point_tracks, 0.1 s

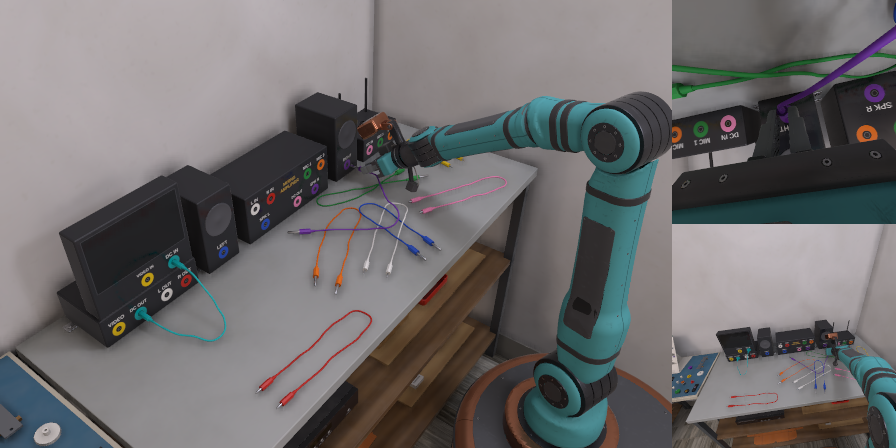R 87 -153 1707, -64 17 75, -61 48 -63, 12. Camera 955, -2 -80 -60
0: (398.1, 156.2, 1.617)
1: (370.1, 164.6, 1.717)
2: (363.3, 169.7, 1.697)

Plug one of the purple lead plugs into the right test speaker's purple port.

0: (394.6, 156.2, 1.624)
1: (365.7, 165.5, 1.721)
2: (361.4, 168.7, 1.708)
